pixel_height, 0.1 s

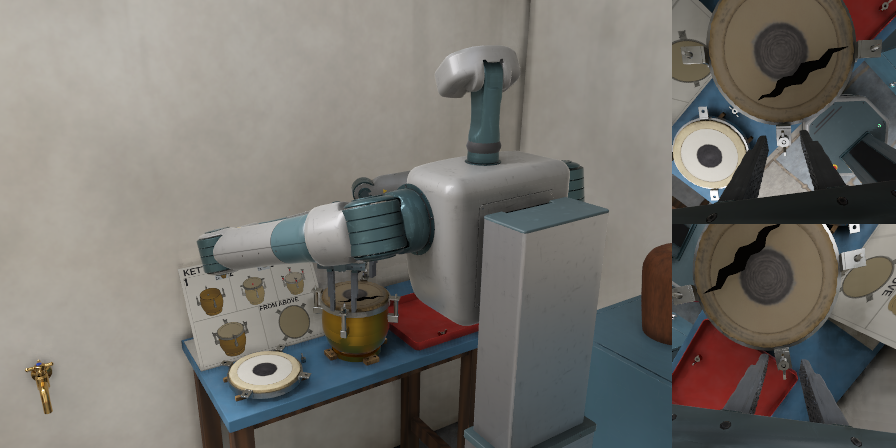R 69 746 1707, 0 100 0, -81 0 59, 45. L -1 746 1473, 0 100 0, 98 0 -18, 46. Base. Camera 950, -1 33 95, 100 3 0

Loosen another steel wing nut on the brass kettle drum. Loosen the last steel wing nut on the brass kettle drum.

R364270204500569500500 L342305203499569499500 B500500500
